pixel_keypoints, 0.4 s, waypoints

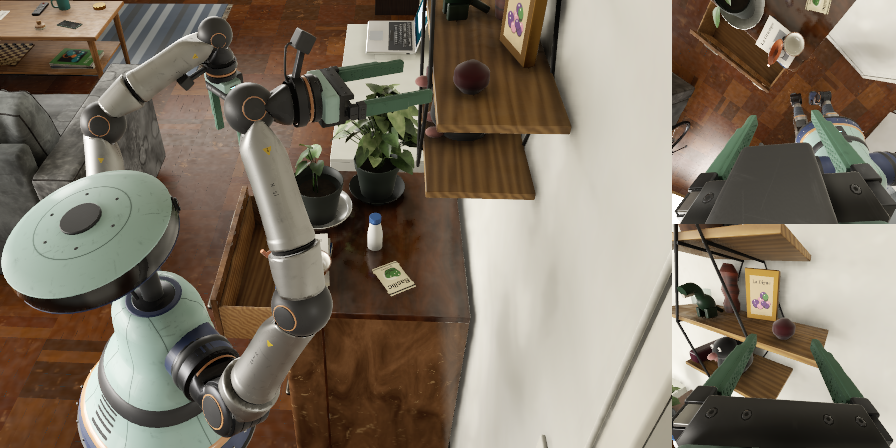R 101 -200 903, 94 -22 27, 35 62 -70, 80. L -231 -203 1418, 3 75 67, 66 49 -58, 80. Camera 2139, -3 -75 -67

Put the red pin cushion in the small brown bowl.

R555301534613259532647307535 L387289500
